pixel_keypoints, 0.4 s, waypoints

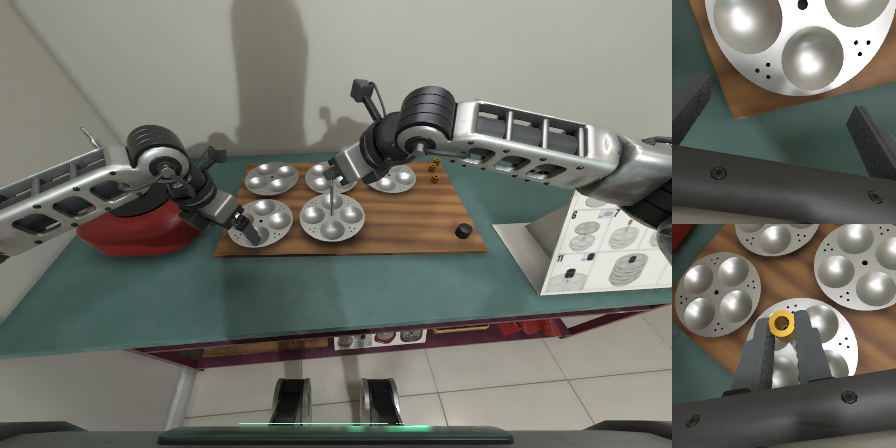R -4 -106 446, -53 7 85, 68 -57 47, 18. L -223 12 483, 8 51 86, 90 32 -28, 110. Base. Head 0 50. Camera 453, 0 -64 -77

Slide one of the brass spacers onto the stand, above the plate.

R537394519494427524500420505 L363456501 B500500500
